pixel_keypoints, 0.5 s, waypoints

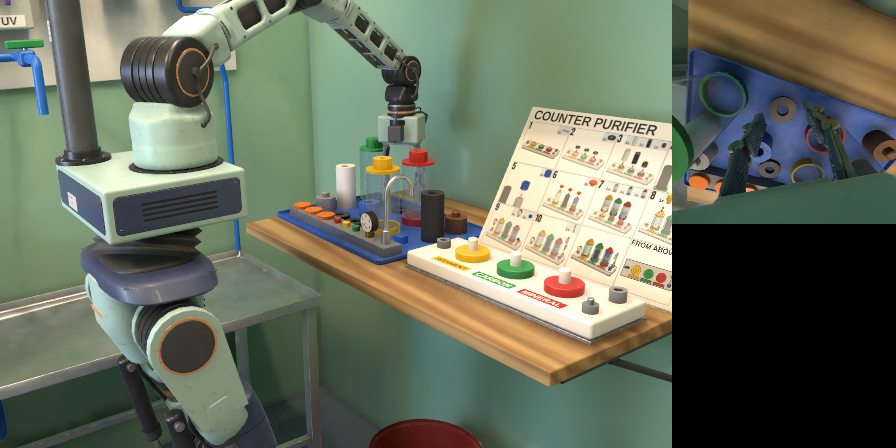R 154 -72 1686, 3 96 29, 92 9 -39, 64. Base. Camera 479, -3 -96 -29

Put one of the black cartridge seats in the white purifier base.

R563390504 B500500500
